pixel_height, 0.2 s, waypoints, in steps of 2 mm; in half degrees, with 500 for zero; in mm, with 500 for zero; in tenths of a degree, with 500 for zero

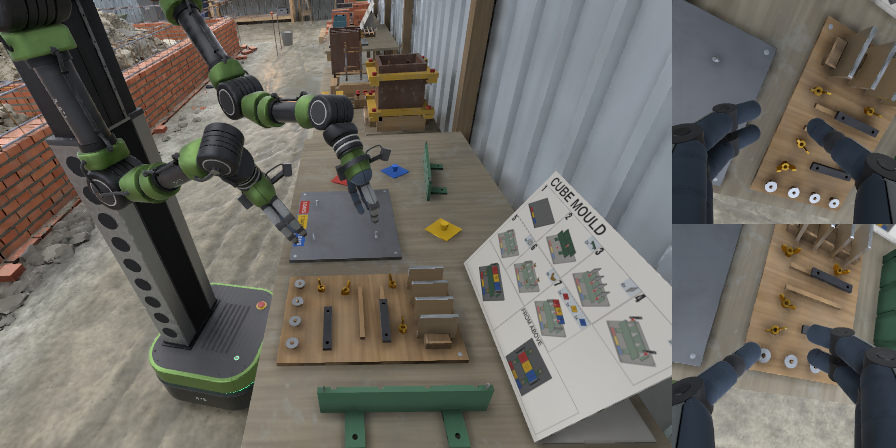R -117 474 610, 55 82 -17, 27 -37 -89, 39, tips 0 -28 146, 12 27 147, -12 27 147. L 50 472 667, 24 97 -7, 31 -14 -94, 39, tips 0 28 145, 12 -28 147, -12 -28 147. Base. Camera 1500, -3 60 80, 100 6 0

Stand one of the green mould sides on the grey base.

R295238501500500500499t500500500i500501500m500501500 L368219502500500500501t500500500i500499500m500499500 B500500500
